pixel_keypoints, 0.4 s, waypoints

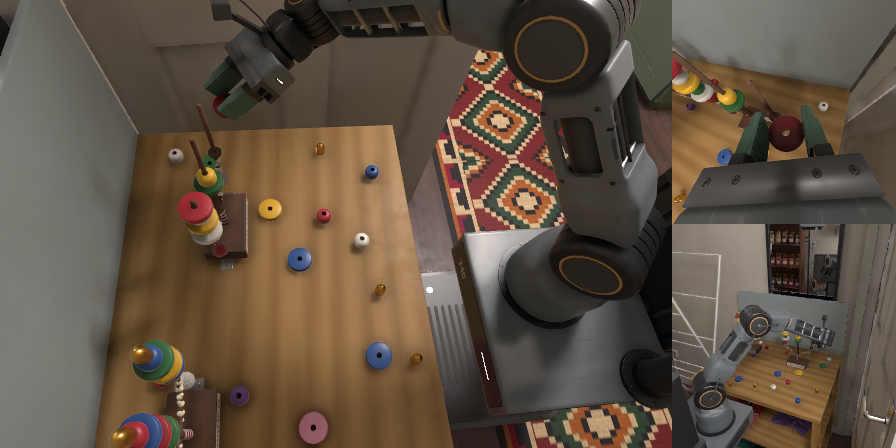R -172 -193 641, -77 60 24, -51 -79 35, 41. Base. Camera 716, 6 -44 -90

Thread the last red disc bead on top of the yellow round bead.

R461240340396345355385304357 B500500500
